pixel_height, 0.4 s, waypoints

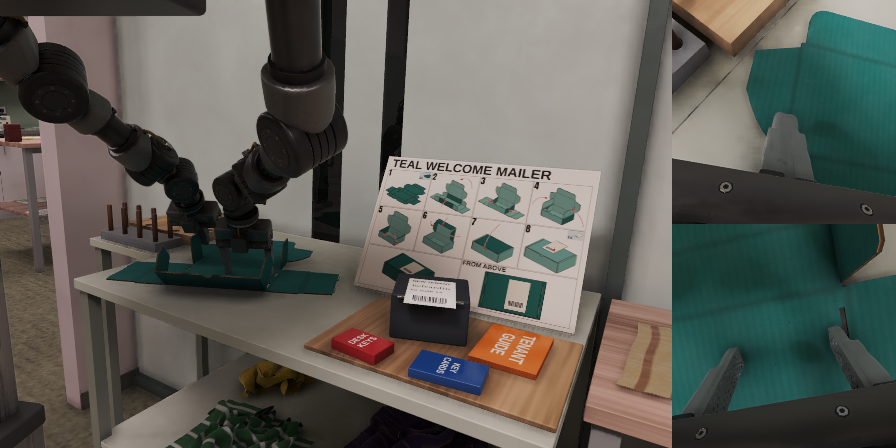R -182 333 1024, 3 92 38, 100 0 -8, 82. L -316 307 1169, 7 79 61, 99 0 -12, 0. Base. Camera 350, 1 22 98, 100 -3 0

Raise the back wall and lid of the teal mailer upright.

R249272006498500500501 L198234061500500500501 B500500500
